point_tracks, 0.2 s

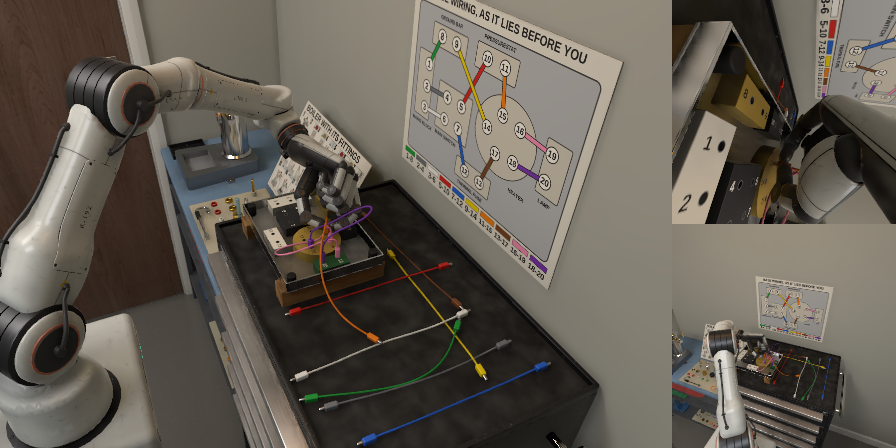R -20 13 1078, -8 96 -27, 100 6 -8, 0, tips 23 54 154, 28 80 156, 10 64 89, -14 61 79, -32 59 73. Base. Camera 740, 0 -80 -60
0: (329.9, 173.3, 1.111)
1: (320.1, 229.3, 1.079)
2: (330.0, 229.9, 1.077)
3: (0.023, 0.054, 0.154)
4: (0.028, 0.080, 0.156)
5: (0.010, 0.064, 0.089)
6: (-0.014, 0.061, 0.079)
7: (-0.032, 0.059, 0.073)
base: (0.000, 0.000, 0.000)

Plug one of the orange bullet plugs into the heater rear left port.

0: (329.7, 177.1, 1.114)
1: (319.5, 232.9, 1.082)
2: (329.5, 233.6, 1.080)
3: (0.027, 0.070, 0.146)
4: (0.029, 0.063, 0.146)
5: (0.009, 0.064, 0.090)
6: (-0.015, 0.061, 0.079)
7: (-0.031, 0.059, 0.073)
